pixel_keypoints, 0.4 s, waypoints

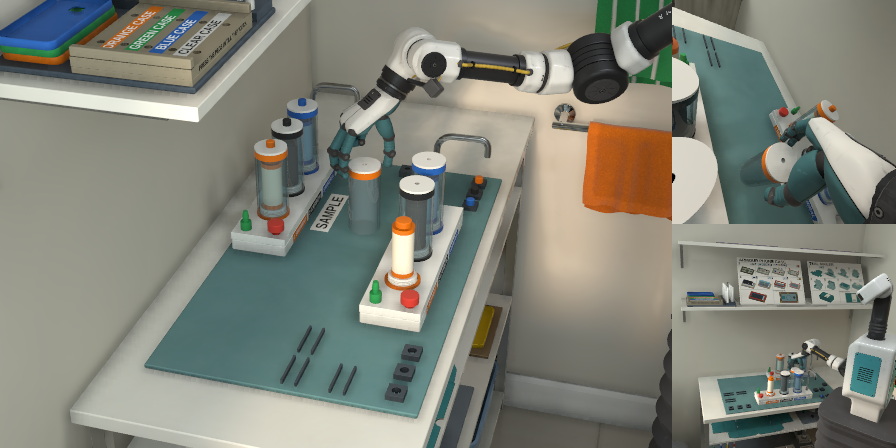R 52 -105 1995, 1 86 51, -92 21 -34, 72, tips 15 3 124, 24 90 126, 6 90 126, -10 40 66, -22 39 60. Base. Camera 1889, -1 -86 -51

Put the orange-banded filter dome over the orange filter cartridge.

R528329503552412503504428502t500500500i500500500m500500500r500500500l500500500 B500500500
